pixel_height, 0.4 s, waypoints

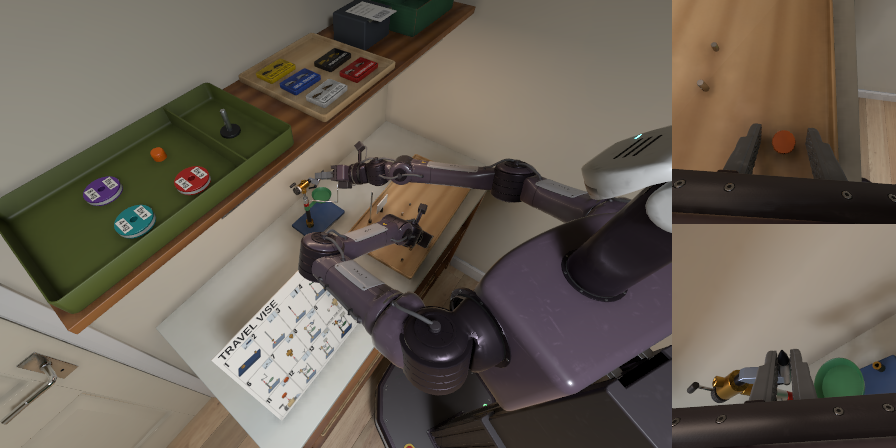R -88 771 750, -88 35 30, 47 71 53, 12. L 253 957 628, 37 79 50, 80 0 -60, 46. Base. Camera 988, -4 81 58, 100 5 0

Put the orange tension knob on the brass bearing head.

R319175217500500500488 L418234029500500500460 B500500500
